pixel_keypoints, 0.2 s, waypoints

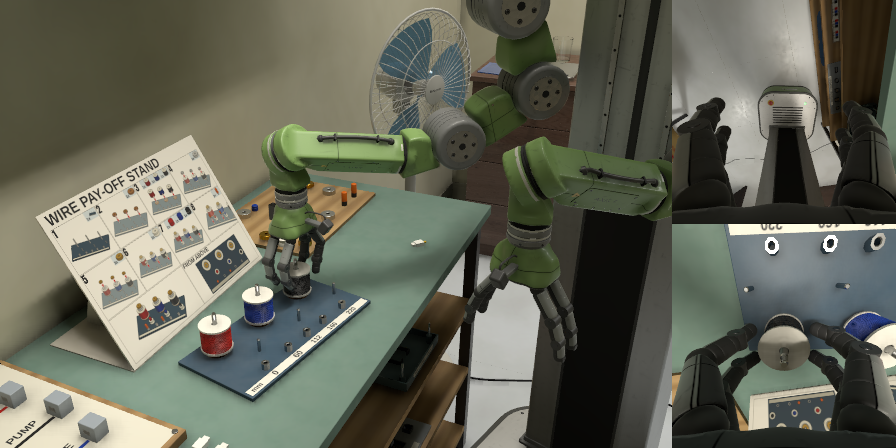R -77 94 1359, 3 89 45, -59 38 -72, 58, tips 19 -37 147, 18 37 147, -18 37 147, -18 -37 146. L 272 155 1052, 3 89 45, -74 -28 61, 126, tips 18 74 147, 18 -74 147, -18 -74 147, -18 74 147. Base. Camera 748, -3 -89 -45

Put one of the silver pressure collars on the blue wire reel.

R456480496473550497445578494t500500500i500501500m500500500r500500500 L688549500 B500500500
